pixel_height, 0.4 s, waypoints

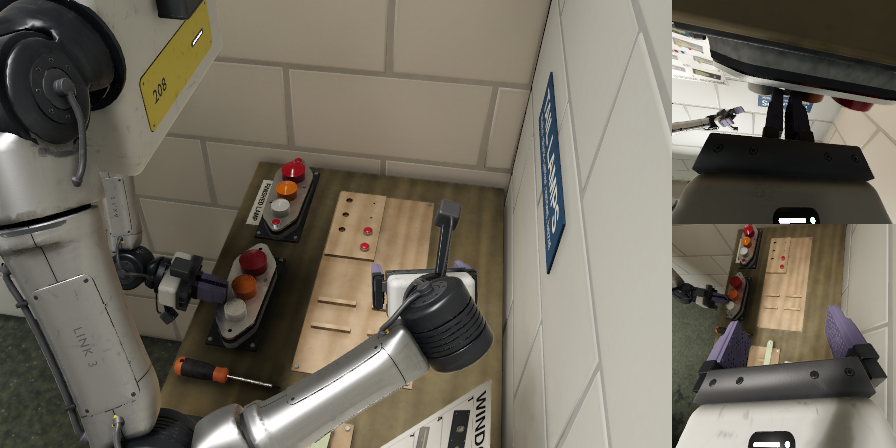R 97 632 546, -5 56 83, 100 1 5, 94. L -228 949 794, 96 19 -19, 19 -1 98, 7. Camera 1010, -1 70 72, 100 1 0

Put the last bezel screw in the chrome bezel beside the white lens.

R417278378 L219291058500500500493
